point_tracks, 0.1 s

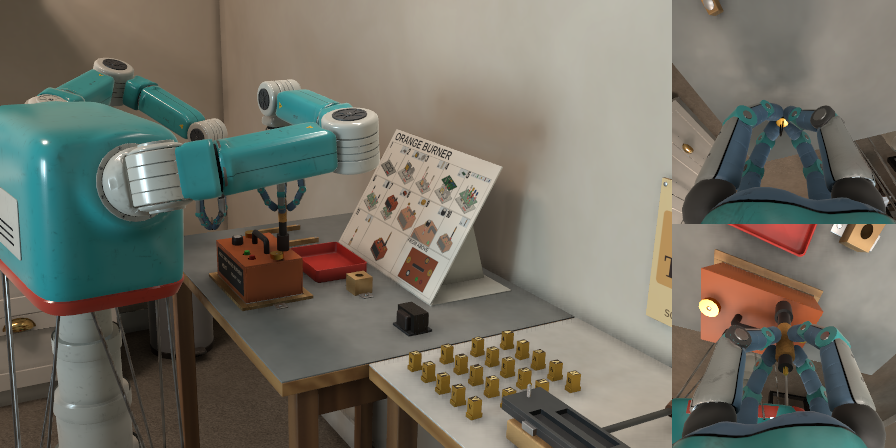R -107 -38 1669, 1 96 27, 1 27 -96, 16, tips 0 -13 122, 14 0 123, 0 16 123, -15 0 123. L -291 1 1967, 1 95 30, 77 18 -61, 5, tips 0 8 122, 10 0 123, 0 -11 123, -8 0 122. Base. Camera 638, 0 -95 -30
0: (280.1, 144.8, 1.636)
1: (281.9, 202.0, 1.686)
2: (281.0, 206.4, 1.651)
3: (0.000, -0.013, 0.122)
4: (0.014, 0.000, 0.123)
5: (0.000, 0.016, 0.123)
6: (-0.015, 0.000, 0.123)
10: (208.7, 173.7, 1.931)
11: (215.0, 224.3, 1.959)
12: (207.7, 222.4, 1.975)
13: (0.000, 0.008, 0.122)
14: (0.010, 0.000, 0.123)
15: (0.000, -0.011, 0.123)
16: (-0.008, 0.000, 0.122)
base: (0.000, 0.000, 0.000)

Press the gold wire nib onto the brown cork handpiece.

0: (280.7, 135.2, 1.628)
1: (282.6, 192.4, 1.681)
2: (281.6, 197.7, 1.640)
3: (0.000, -0.019, 0.123)
4: (0.019, 0.000, 0.123)
5: (0.000, 0.020, 0.123)
6: (-0.020, 0.000, 0.123)
10: (216.7, 165.5, 1.886)
11: (222.2, 217.3, 1.916)
12: (216.2, 215.7, 1.928)
13: (0.000, -0.011, 0.110)
14: (-0.017, 0.000, 0.103)
15: (0.000, 0.017, 0.103)
16: (0.017, 0.000, 0.103)
